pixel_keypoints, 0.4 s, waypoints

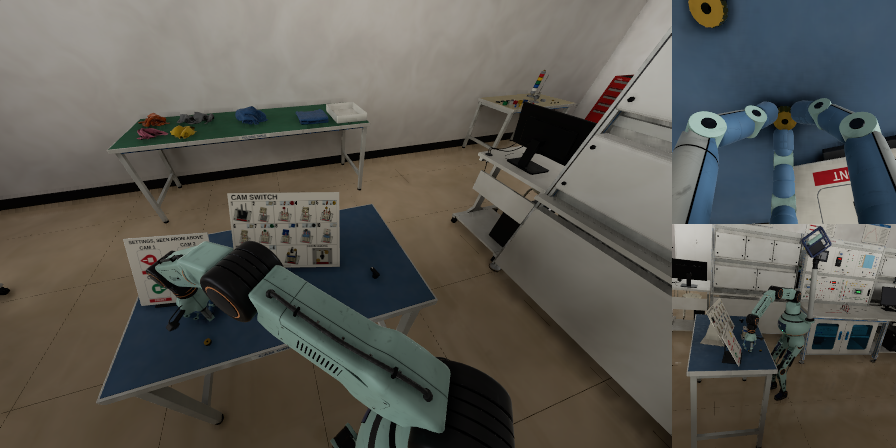R -430 303 752, 0 74 68, -78 -43 46, 13, tips 0 -14 146, 13 7 146, -13 7 146. Base. Camera 748, 0 -74 -68

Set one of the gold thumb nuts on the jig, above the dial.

R354579417373614431369609421t500506497i492495496m509496496 B500500500
